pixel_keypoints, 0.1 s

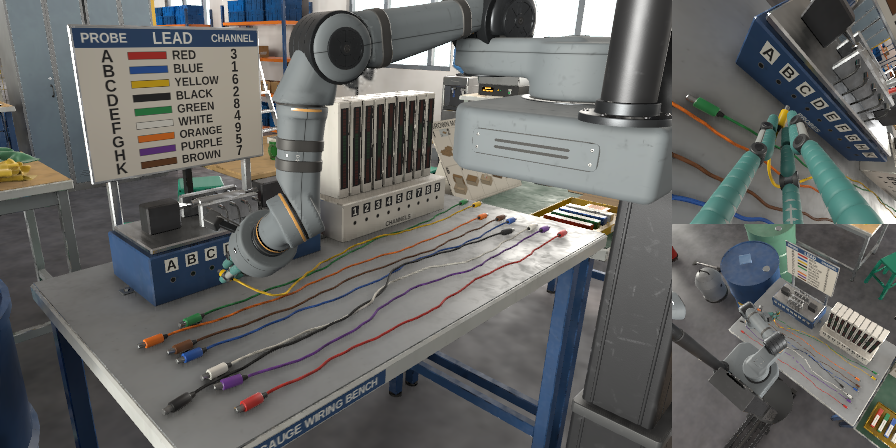R -199 90 997, -48 34 81, -35 -92 19, 18. Base. Camera 480, 0 -94 -33

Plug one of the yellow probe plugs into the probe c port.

R410540517392575518389560515
